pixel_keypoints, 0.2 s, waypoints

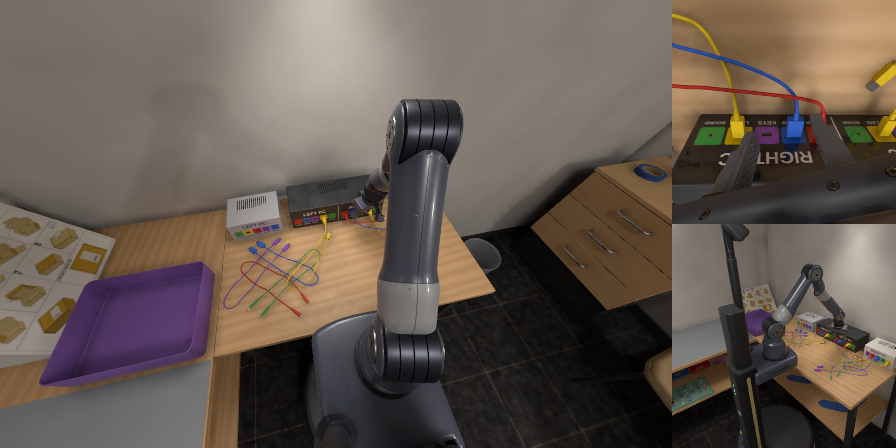R 101 -45 888, -16 37 92, -84 43 -32, 54. Base. Head -12 53. Camera 770, 0 -61 -80

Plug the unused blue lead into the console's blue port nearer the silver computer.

R519464490519479493504491490 B500500500
